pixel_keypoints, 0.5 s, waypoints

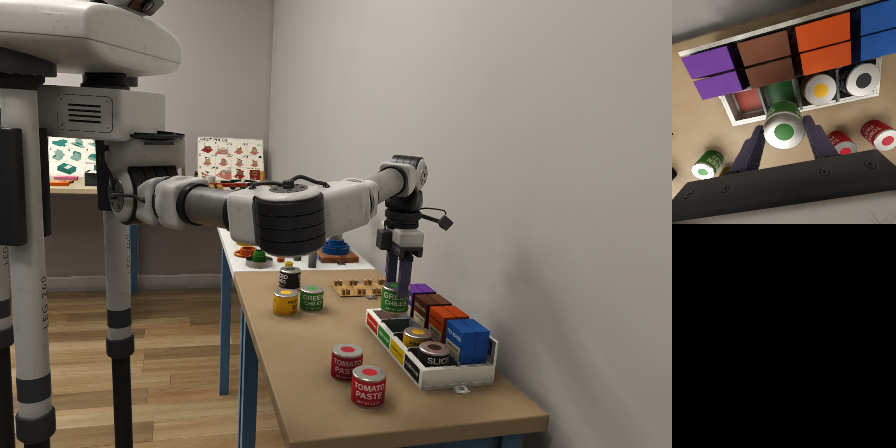R 119 122 1092, -7 98 20, 27 21 -94, 53. Base. Camera 452, 6 -98 -20

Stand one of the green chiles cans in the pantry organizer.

R576515510560595505574611511 B500500500
